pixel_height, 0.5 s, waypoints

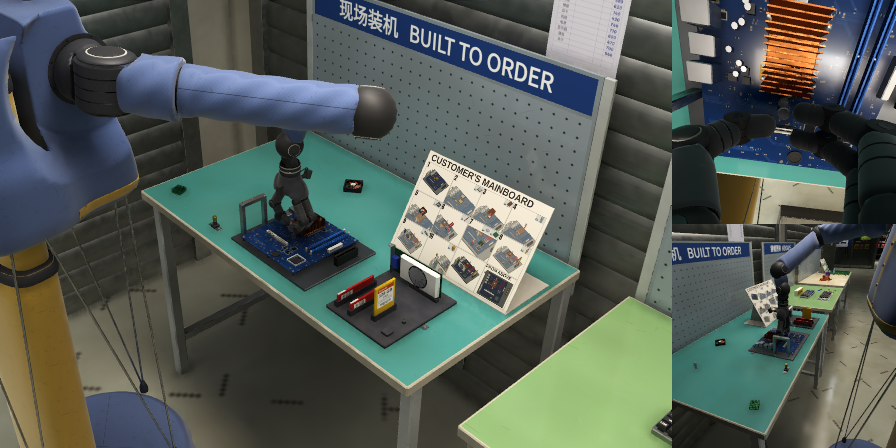R -121 1251 1925, -1 100 1, 73 1 -68, 15, tips 0 -20 158, 15 18 160, -15 17 160. Base. Camera 1309, 0 54 84, 100 -1 0

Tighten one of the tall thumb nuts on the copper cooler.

R293225058500409499499t500500500i500500500m500499499 B499500500
